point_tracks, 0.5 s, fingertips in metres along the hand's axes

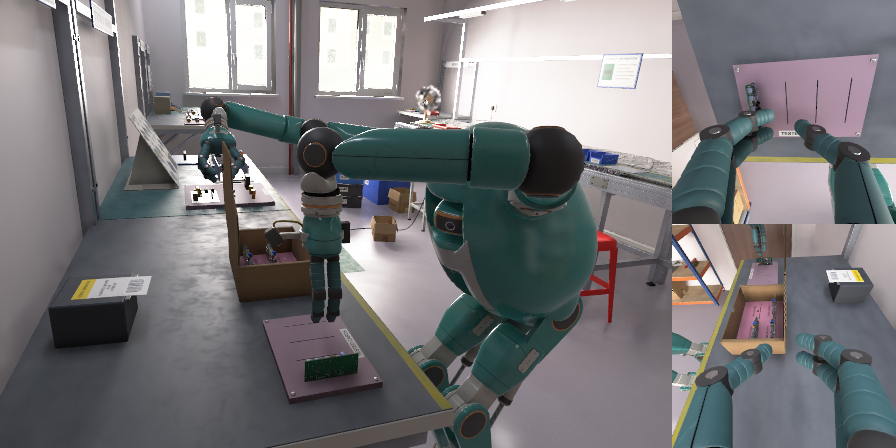R -278 -124 1145, 24 79 -56, -95 6 -32, 26, tips 0 -22 145, 12 21 146, -12 21 146. L -22 127 716, -1 97 23, -20 -23 95, 22, tips 0 20 146, 12 -19 147, -12 -19 147. Base. Camera 440, 4 -95 -31
0: (216.9, 138.7, 1.212)
1: (231.1, 172.4, 1.152)
2: (212.0, 172.8, 1.138)
3 thumb: (0.000, -0.022, 0.145)
4 index: (0.012, 0.021, 0.146)
5 middle: (-0.012, 0.021, 0.146)
10: (320.7, 230.0, 0.688)
11: (318.1, 300.5, 0.736)
12: (322.8, 311.6, 0.696)
13 thumb: (0.000, 0.020, 0.146)
14 index: (0.012, -0.019, 0.147)
15 middle: (-0.012, -0.019, 0.147)
base: (0.000, 0.000, 0.000)

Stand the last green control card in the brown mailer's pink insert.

0: (216.9, 138.6, 1.212)
1: (231.1, 172.3, 1.152)
2: (211.9, 172.7, 1.138)
10: (328.0, 260.6, 0.650)
11: (324.2, 333.7, 0.696)
12: (332.8, 346.6, 0.657)
